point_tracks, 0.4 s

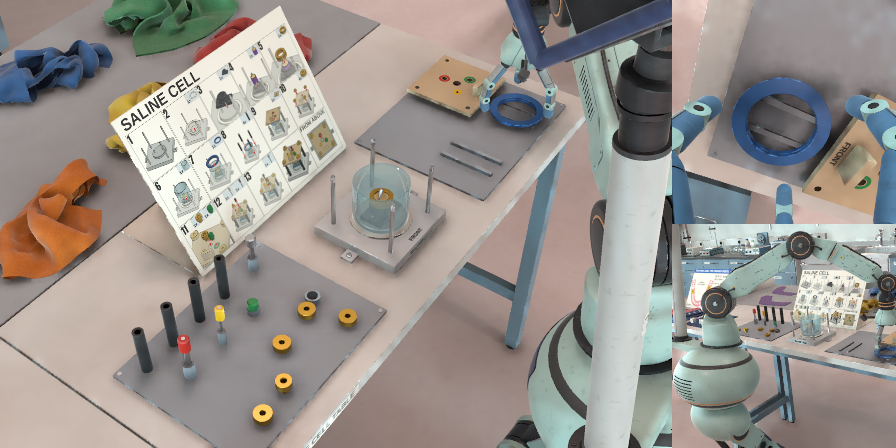R 363 -253 1757, 1 71 70, -76 -45 47, 124, tips 0 -70 147, 61 35 146, -61 35 147. Base. Camera 1100, -1 -71 -70
0: (524.7, 45.2, 1.673)
1: (547.7, 110.6, 1.723)
2: (486.2, 83.0, 1.791)
3: (0.000, -0.070, 0.147)
4: (0.061, 0.035, 0.146)
5: (-0.061, 0.035, 0.147)
base: (0.000, 0.000, 0.000)

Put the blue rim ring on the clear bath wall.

0: (524.9, 51.9, 1.681)
1: (547.9, 116.8, 1.731)
2: (486.4, 88.9, 1.799)
4: (0.061, 0.035, 0.147)
